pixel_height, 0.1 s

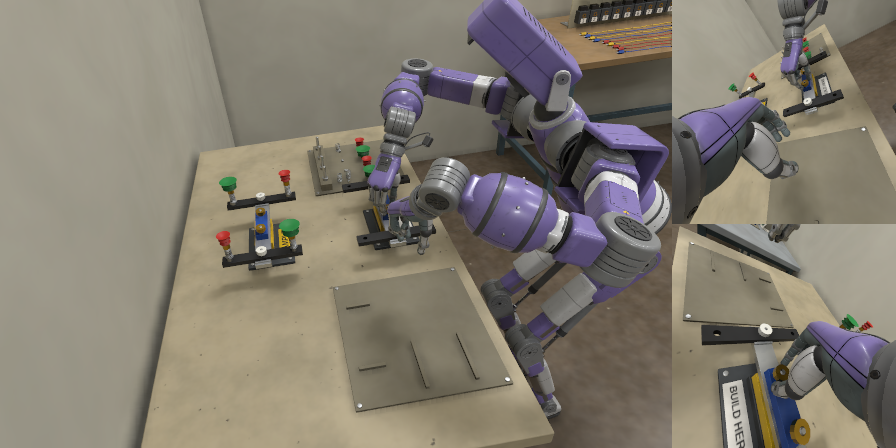R 70 731 1026, 1 100 0, -55 0 -83, 16, tips 15 24 124, 15 68 126, 6 44 74, -10 40 66. L 99 629 755, 0 100 0, 50 0 -87, 42, tips 15 -18 124, 24 -75 126, 6 -75 125, -10 -40 66. Base. Camera 825, -6 60 80, 100 9 0

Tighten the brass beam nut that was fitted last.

R387206093500500500492t499505500i500493500m500500499r500500500 L411240196500500500499t500500500i500500500m500500500r500500500 B500500500
